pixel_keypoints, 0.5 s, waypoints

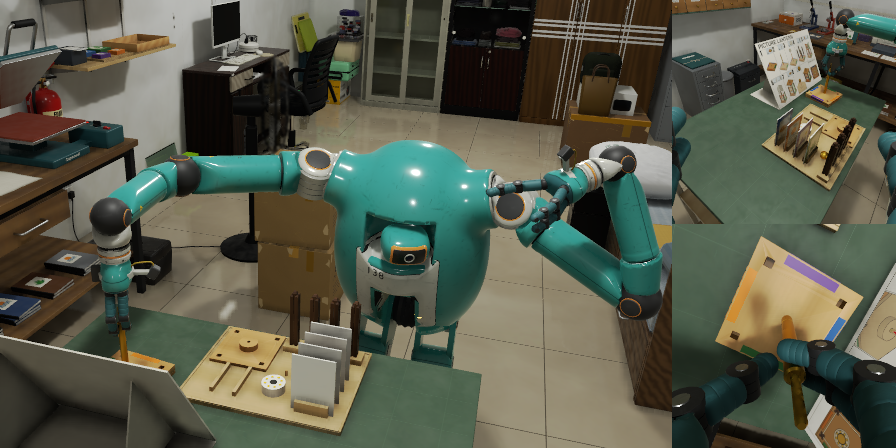R -430 201 1318, -3 92 39, 16 39 -91, 6, tips 0 -13 144, 12 4 143, -12 17 146. L 342 -34 1250, -91 36 -20, -35 -41 84, 126, tips 0 75 145, 12 -74 147, -12 -74 147. Base. Camera 873, 4 -91 -40

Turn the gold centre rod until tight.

R278569497277646492291651503t500500500i500504502m500498500 L729439500 B500500500
